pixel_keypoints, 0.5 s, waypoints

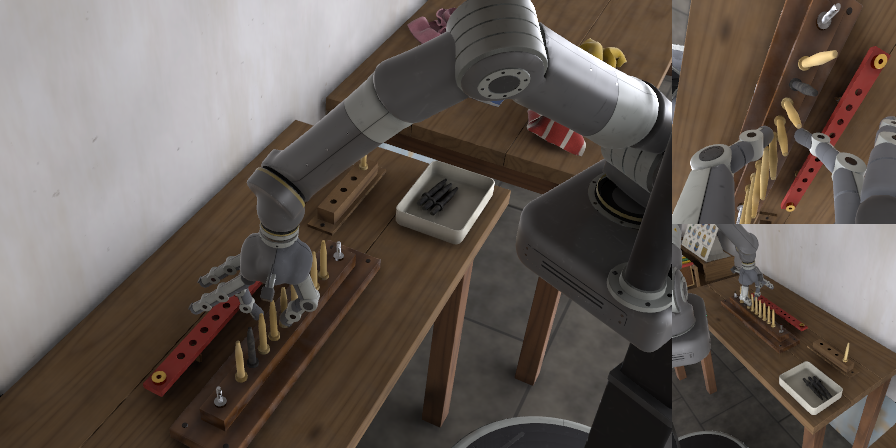R -107 148 1390, -11 74 66, -98 -19 5, 28, tips 0 -26 175, 30 122 159, 0 25 178, -30 124 157. Base. Camera 1965, 1 -75 -66

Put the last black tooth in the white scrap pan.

R436560491446640492416631492t500500500i500503498m500500500r500501500 B500500500
